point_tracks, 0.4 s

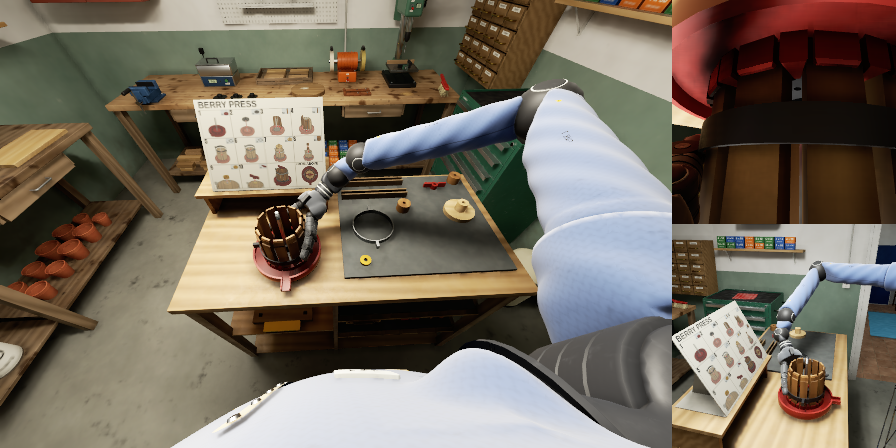R -169 35 744, -67 74 5, 61 59 -53, 152, tips 0 -72 185, 15 107 169, -15 119 160. Base. Head -10 50. Camera 1543, 0 -64 -77
0: (308.3, 206.8, 0.739)
1: (272.2, 218.5, 0.790)
2: (297.7, 250.6, 0.699)
3: (0.000, -0.072, 0.185)
4: (0.015, 0.107, 0.169)
5: (-0.015, 0.119, 0.160)
base: (0.000, 0.000, 0.000)
head: (-0.182, 0.870)

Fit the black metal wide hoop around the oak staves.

0: (308.8, 208.3, 0.744)
1: (273.0, 220.0, 0.793)
2: (297.7, 251.2, 0.706)
3: (0.000, -0.052, 0.188)
4: (0.015, 0.080, 0.182)
